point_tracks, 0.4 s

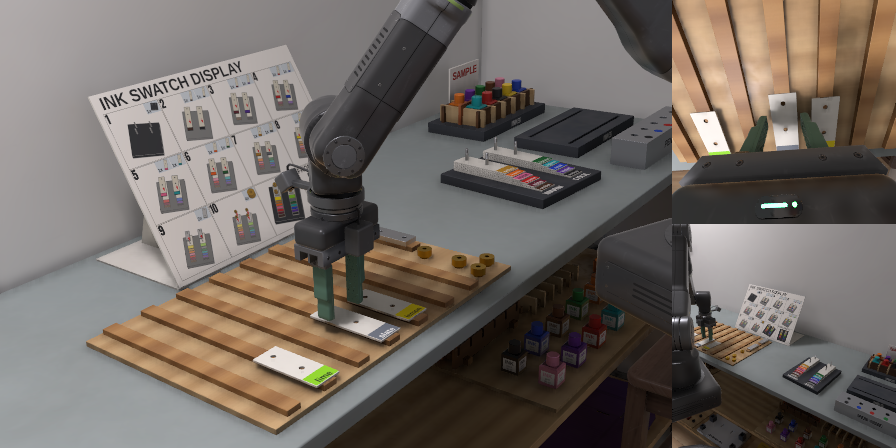R 6 98 1161, 4 93 37, 64 -31 71, 47. Base. Camera 566, -4 -93 -37
0: (335.8, 212.2, 1.116)
1: (322.6, 310.2, 1.137)
2: (355.9, 290.6, 1.184)
base: (0.000, 0.000, 0.000)

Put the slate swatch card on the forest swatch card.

0: (336.4, 214.3, 1.118)
1: (323.2, 312.1, 1.139)
2: (356.5, 292.5, 1.186)
